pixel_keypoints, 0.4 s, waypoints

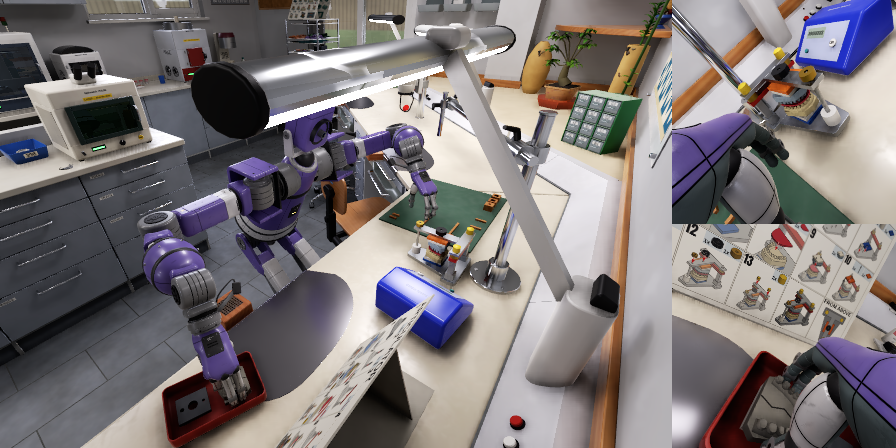R -221 338 701, 2 84 54, 50 47 -73, 55, tips 15 13 124, 23 85 126, 6 80 125, -10 43 56. L 299 -50 1168, 1 84 54, -48 -47 74, 75, tips 15 -1 125, 24 -92 126, 6 -92 126, -10 -40 66. Base. Camera 690, -2 -84 -54

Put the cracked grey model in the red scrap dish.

R383674487390707492401752485t500497500i500504500m500504500r500500500 L586429504572466507591485501t500500500i500500500m500500500r500500499 B500500500
